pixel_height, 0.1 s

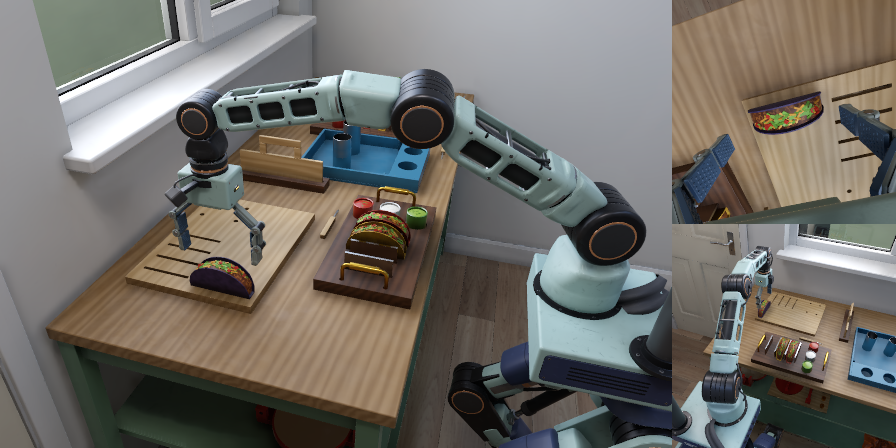R -208 605 828, 1 100 0, -95 0 31, 138. Base. Camera 707, 1 54 84, 100 -2 0

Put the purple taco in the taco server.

R217257095500500501500 B500500500
